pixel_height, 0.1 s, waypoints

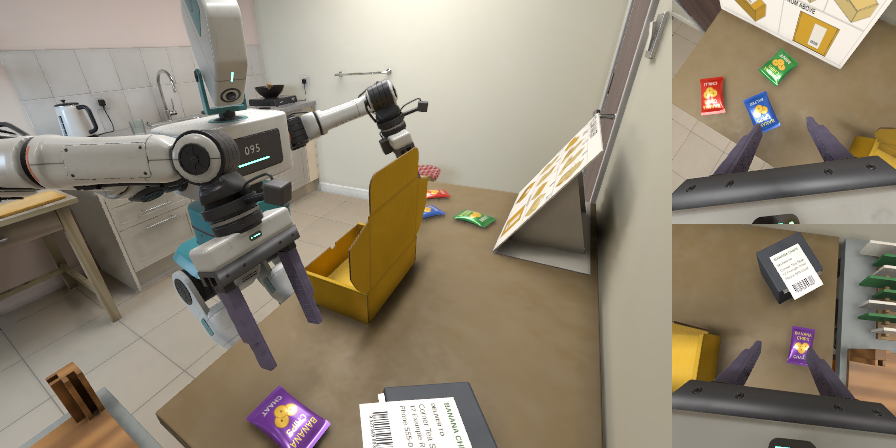R -87 335 329, 28 94 -20, -60 1 -80, 83. L 196 331 845, 36 93 0, 6 -2 -100, 83. Camera 451, -3 45 89, 100 7 0

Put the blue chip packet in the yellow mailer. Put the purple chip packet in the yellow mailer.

R281353110500501502500 L419184115501487503500
